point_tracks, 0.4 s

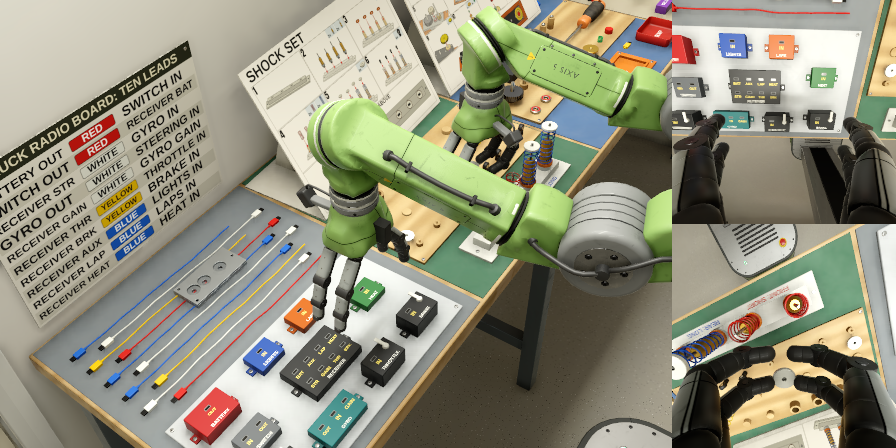R 239 -86 1249, 7 72 69, -87 38 -31, 10, tips 19 -15 129, 18 11 128, -18 18 131, -18 -18 131. L 36 80 1015, 9 72 69, 61 -59 54, 126, tips 18 74 147, 18 -74 147, -18 -74 147, -18 74 147. Base. Camera 910, -8 -72 -69
0: (481.5, 113.4, 1.167)
1: (483.8, 168.9, 1.254)
2: (469.3, 175.3, 1.245)
3: (0.019, -0.015, 0.129)
4: (0.018, 0.011, 0.128)
5: (-0.018, 0.018, 0.131)
6: (-0.018, -0.018, 0.131)
10: (355.6, 217.6, 0.932)
11: (391.7, 248.9, 1.054)
12: (328.7, 315.9, 0.976)
13: (0.018, 0.074, 0.147)
14: (0.018, -0.074, 0.147)
15: (-0.018, -0.074, 0.147)
16: (-0.018, 0.074, 0.147)
base: (0.000, 0.000, 0.000)

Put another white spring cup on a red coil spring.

0: (519.1, 102.7, 1.143)
1: (520.5, 160.4, 1.229)
2: (504.8, 165.8, 1.222)
3: (0.019, -0.016, 0.130)
4: (0.018, 0.010, 0.129)
5: (-0.018, 0.011, 0.128)
6: (-0.018, -0.012, 0.128)
10: (355.4, 217.5, 0.933)
11: (391.5, 248.9, 1.054)
12: (328.5, 315.8, 0.976)
